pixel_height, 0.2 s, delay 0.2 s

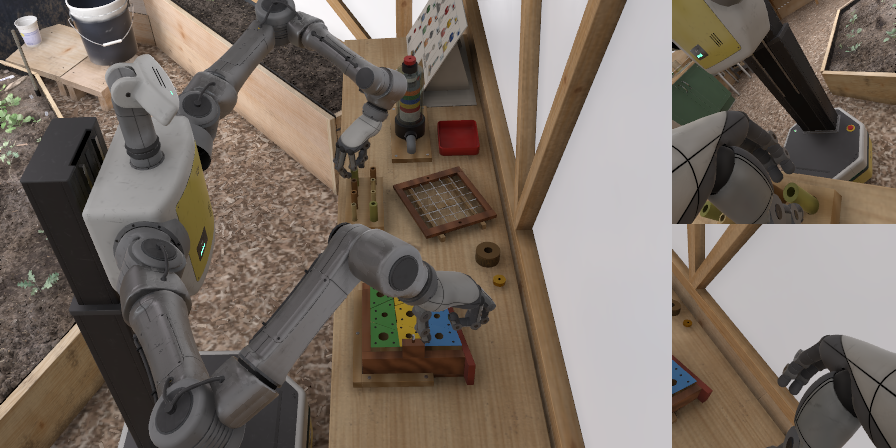R 115 925 732, 0 100 0, 95 0 32, 66, tips 12 10 134, 25 92 135, 7 92 135, -11 43 71. L -38 1178 1456, 0 100 0, 78 0 63, 32, tips 15 -27 134, 25 -75 135, 7 -75 135, -11 -43 71. Base. Camera 1268, -5 69 73, 100 7 0

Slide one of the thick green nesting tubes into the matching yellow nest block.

R448325342500500500501t500500500m500500500r500500500 L353168083500500500498t500498500i500501500m500502500r500500501 B500500500
